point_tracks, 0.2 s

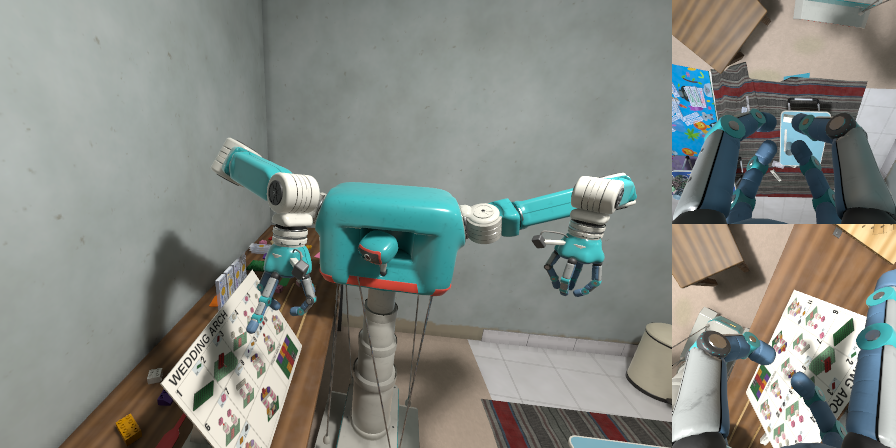R -93 159 560, -9 99 14, -90 -14 40, 23, tips 0 -18 111, 90 0 114, 0 18 111, -96 0 108. L 519 142 697, -3 94 33, -64 -27 72, 23, tips 0 18 123, 18 0 123, 0 -18 123, -18 0 123. Base. Camera 710, 3 -94 -33
0: (288.3, 246.0, 0.543)
1: (293.7, 314.1, 0.552)
2: (273.8, 308.0, 0.569)
3: (0.000, -0.018, 0.111)
4: (0.090, 0.000, 0.114)
5: (0.000, 0.018, 0.111)
6: (-0.096, 0.000, 0.108)
10: (582.2, 236.8, 0.657)
11: (555.5, 282.6, 0.712)
12: (578.2, 290.6, 0.681)
13: (0.000, 0.018, 0.123)
14: (0.018, 0.000, 0.123)
15: (0.000, -0.018, 0.123)
16: (-0.018, 0.000, 0.123)
base: (0.000, 0.000, 0.000)

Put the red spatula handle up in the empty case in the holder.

0: (285.0, 246.1, 0.545)
1: (289.8, 314.0, 0.553)
2: (270.5, 307.5, 0.572)
4: (0.094, 0.000, 0.110)
6: (-0.097, 0.000, 0.109)
10: (582.1, 236.7, 0.657)
11: (555.5, 282.5, 0.712)
12: (578.1, 290.5, 0.682)
13: (0.000, 0.019, 0.123)
14: (0.018, 0.000, 0.124)
base: (0.003, 0.000, -0.009)
